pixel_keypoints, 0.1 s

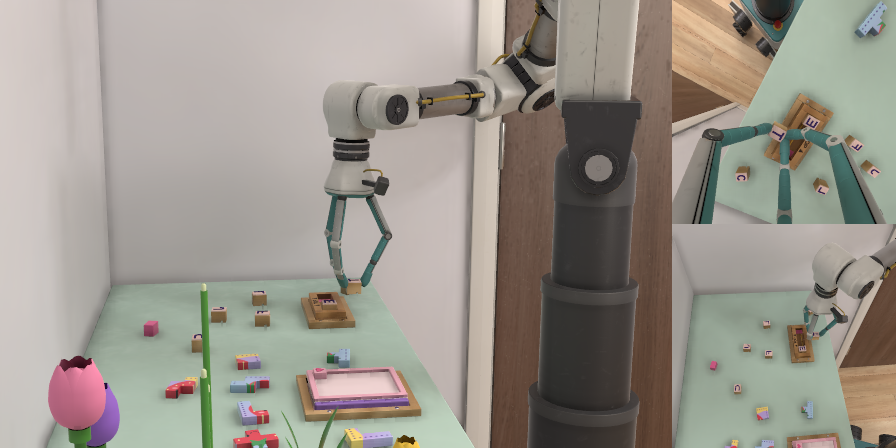R 19 93 1579, -3 98 20, -99 0 -12, 15, tips 0 -27 200, 5 5 200, -6 5 201. Base. Camera 466, 0 -98 -20

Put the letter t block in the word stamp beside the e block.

R494472488495579487483578488t500519495i493487495m507487495 B500500500
